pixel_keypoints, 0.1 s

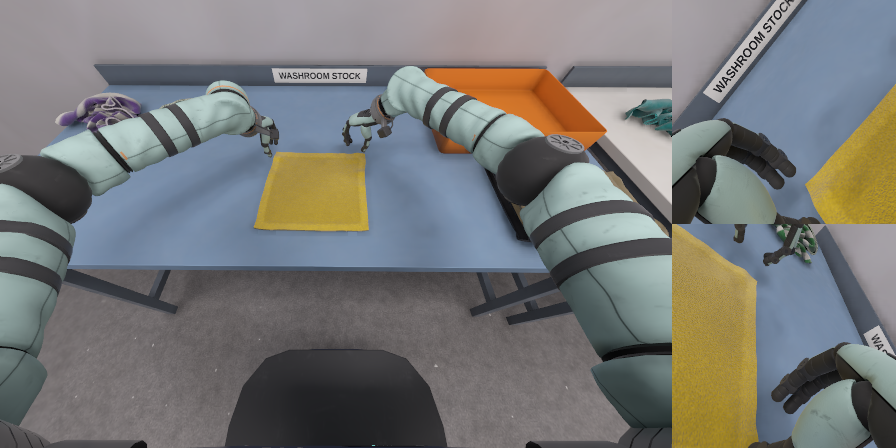R 57 -224 633, -2 51 86, -82 -50 27, 35, tips 13 15 104, 18 63 106, 3 63 105. L -180 -215 627, 0 49 87, -11 86 -49, 36, tips 13 -15 104, 18 -64 105, 3 -64 105. Base. Head 0 46. Camera 1274, 0 -52 -85

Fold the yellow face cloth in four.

R524320498528389495510375500t500499500i500501500m500502500 L422325498432398495438374502t500502500i500499500m500499500
